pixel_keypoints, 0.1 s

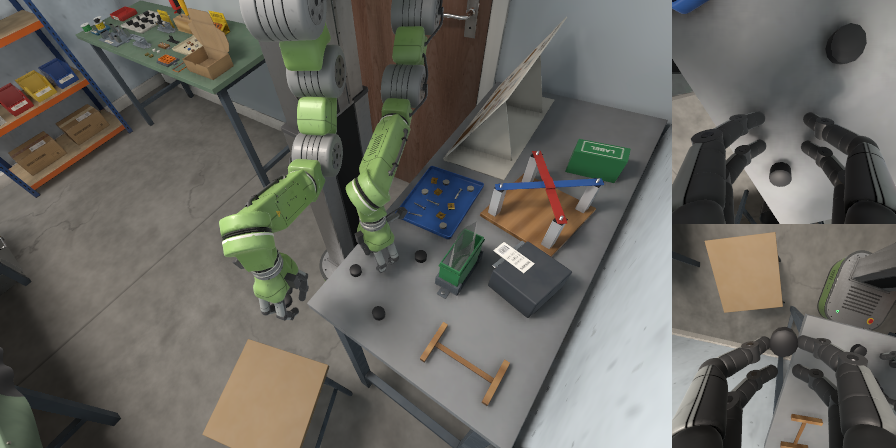R -98 166 760, 17 59 79, 40 -77 50, 27, tips 18 -22 147, 18 22 147, -18 17 146, -18 -16 145. L 113 84 928, 18 59 78, 46 65 -60, 42, tips 19 29 146, 18 -29 147, -18 -29 147, -18 29 147. Base. Camera 817, -18 -60 -78

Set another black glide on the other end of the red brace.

R437573500451623505457603495t500506499i500491498m500498500r500502500 L537499482549554481535527487t500500500i500500500m500500500r500500500
